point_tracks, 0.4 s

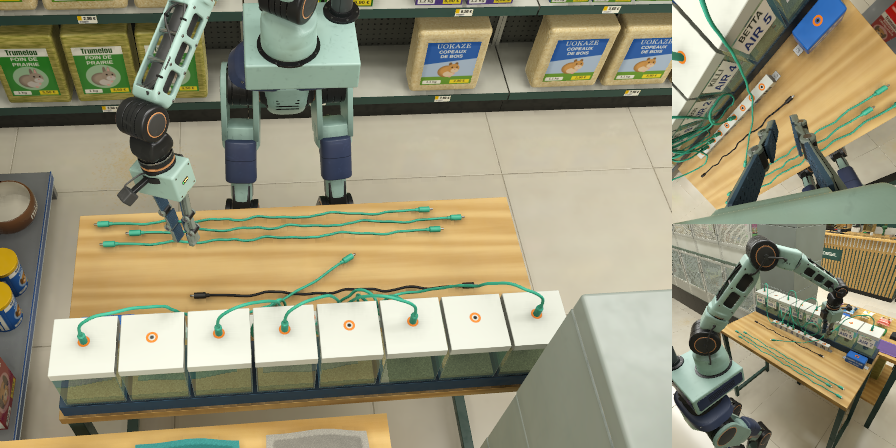R -296 17 1514, 11 69 71, -91 -21 35, 24. Camera 2280, 6 -56 -82
0: (166.9, 187.2, 1.428)
1: (193.0, 234.2, 1.506)
2: (173.9, 229.4, 1.522)

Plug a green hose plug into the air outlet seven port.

0: (199.9, 199.0, 1.445)
1: (230.9, 235.7, 1.534)
2: (214.2, 227.7, 1.554)
